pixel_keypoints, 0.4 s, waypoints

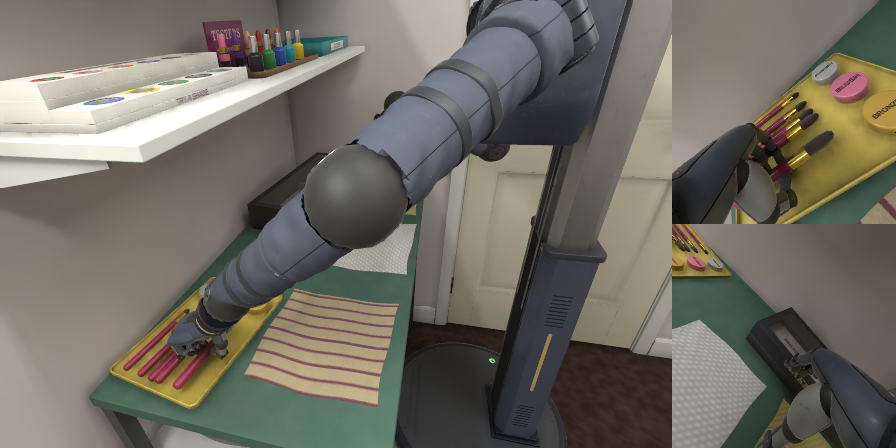R 70 -141 1053, 6 86 50, -99 0 10, 96, tips 15 -12 123, 21 106 124, 4 106 125, -13 107 122, -28 104 102. L -246 252 693, 3 86 51, 91 19 -37, 5, tips 18 -33 106, 18 -61 108, 6 -44 64, -10 -42 57, -22 -41 53. Base. Camera 1021, -6 -86 -50

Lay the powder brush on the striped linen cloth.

R522367500t500500500i500500500r500500500 L357617493375689495368684492t500497499i500503498m500500501r500500500l500500500 B500500500
